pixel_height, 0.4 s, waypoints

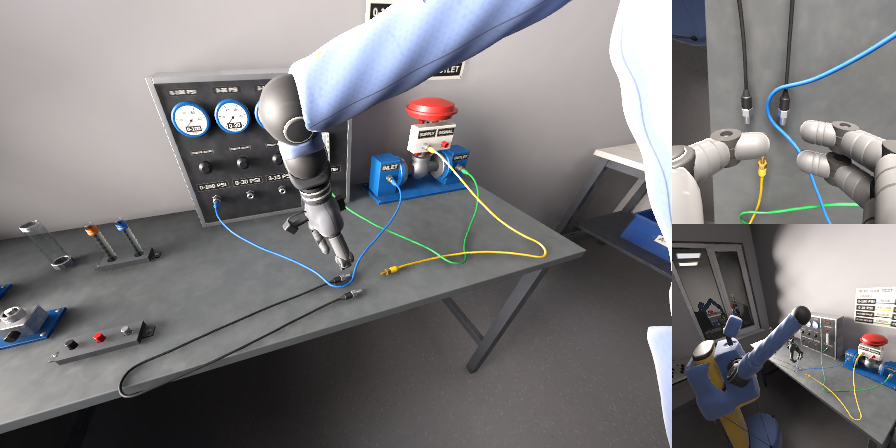R 0 424 452, 20 97 10, -44 0 90, 26, tips 0 -25 158, 15 23 160, -15 23 160. Base. Head -3 36. Camera 523, 0 59 81, 100 0 0

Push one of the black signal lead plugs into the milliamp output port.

R335259082500505501501t500500500i500500500m500500499 B500500500 E501500
